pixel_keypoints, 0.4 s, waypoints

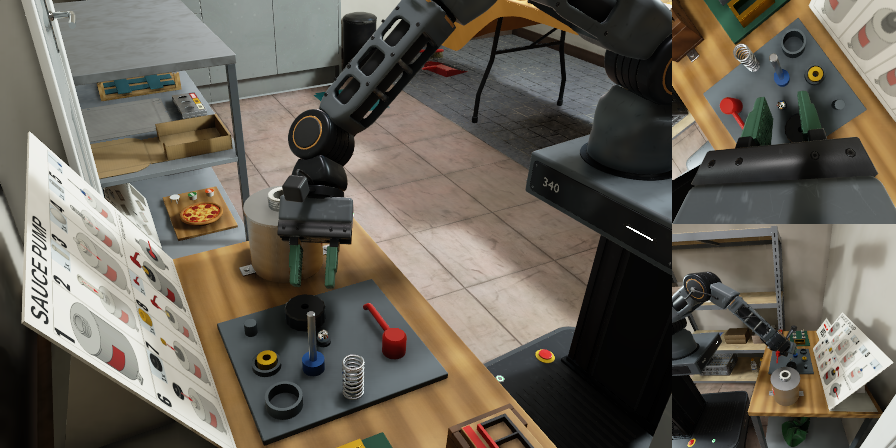R -30 70 765, -6 98 -19, -100 -5 5, 34. Camera 577, -2 -84 -54

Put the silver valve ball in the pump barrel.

R478491488503625497463629489
